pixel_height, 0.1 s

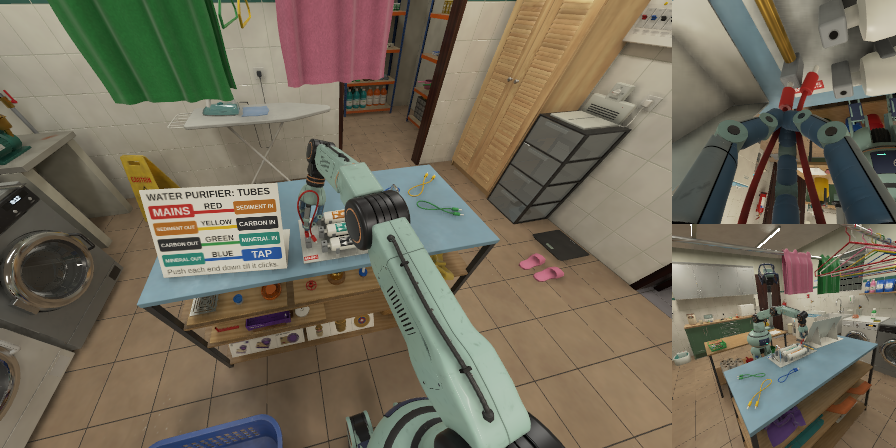R -102 568 545, -22 91 -35, 76 -7 -65, 0, tips 0 -7 148, 4 2 147, -5 8 148. Base. Head -12 46. Camera 687, 0 72 70, 100 0 0

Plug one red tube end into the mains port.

R306225118500500500515t500520489i480489486m520484484 B500500500
